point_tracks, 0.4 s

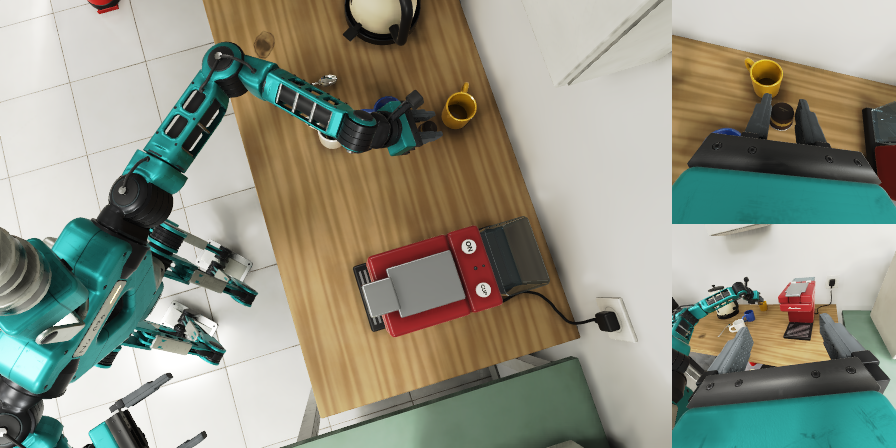R -241 286 772, 83 -53 18, 56 81 -16, 94. L 196 -203 1036, 76 -17 63, 32 94 -13, 35. Camera 1127, 0 -14 -99
0: (108.9, 455.9, 0.750)
1: (160.9, 376.2, 0.781)
2: (198.4, 440.6, 0.763)
10: (389.9, 128.0, 0.960)
11: (434.1, 137.5, 1.033)
12: (425.0, 113.3, 1.040)

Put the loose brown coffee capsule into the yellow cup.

0: (109.0, 455.9, 0.750)
1: (161.0, 376.2, 0.781)
2: (198.5, 440.5, 0.763)
10: (420.7, 102.7, 0.974)
11: (459.8, 104.7, 1.048)
12: (456.3, 96.2, 1.050)
